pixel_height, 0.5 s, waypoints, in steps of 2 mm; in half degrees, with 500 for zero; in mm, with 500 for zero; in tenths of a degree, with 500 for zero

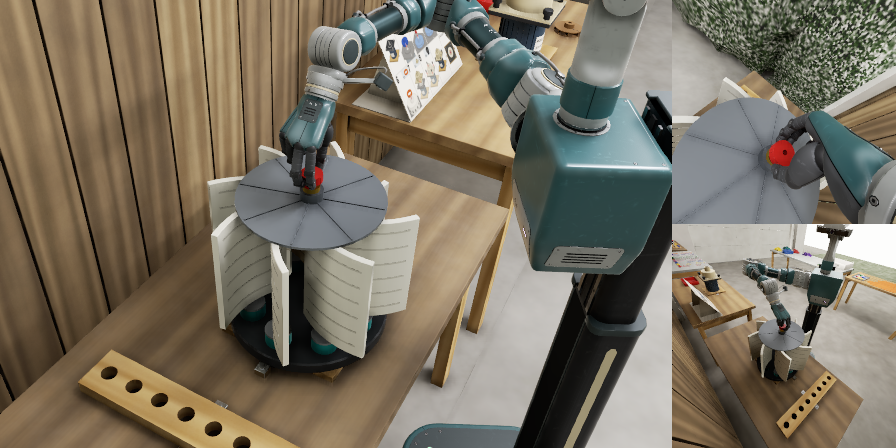R -10 733 1002, 1 100 0, -44 0 -90, 30, tips 14 24 124, 25 69 125, 7 71 125, -10 40 60, -21 40 55. Base. Camera 1801, 3 64 76, 100 -4 0

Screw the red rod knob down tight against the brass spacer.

R310174534500599500484t506524493i498489497m499488496r500501496l500501497 B500500500
